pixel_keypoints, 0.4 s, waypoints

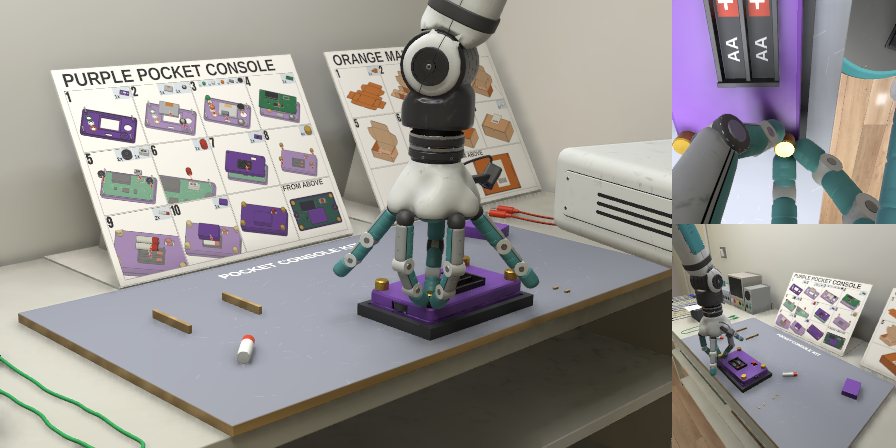R 105 74 1183, -2 97 25, -18 24 -96, 12, tips 0 -13 147, 109 -35 133, 9 12 147, -8 12 147, -106 -34 135. Base. Camera 424, 2 -97 -25

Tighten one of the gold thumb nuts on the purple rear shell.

R597441500599596491585599508t500504498i493502505m497497498r501498499l500500500 B500500500
